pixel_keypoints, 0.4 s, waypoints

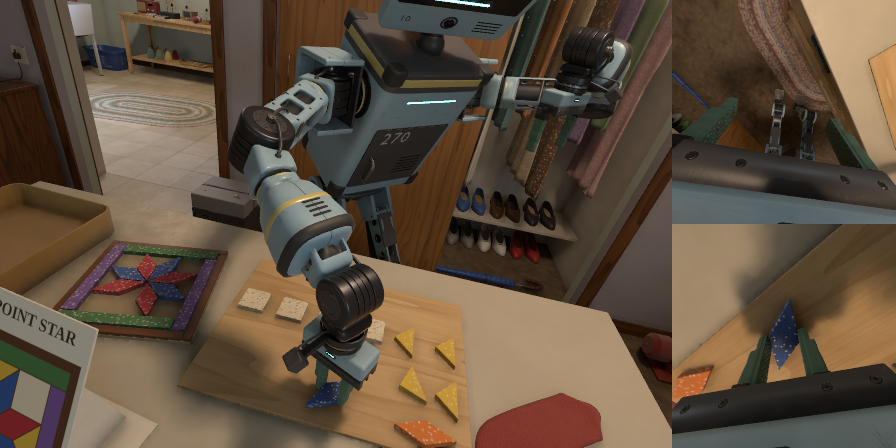R -6 271 618, -12 84 53, -79 -40 46, 35. L 495 -189 882, -11 84 52, -85 19 -49, 110. Base. Camera 1362, 11 -84 -53

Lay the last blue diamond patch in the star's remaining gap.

R504656485509746488484719485 L730301500692383500723375500 B500500500
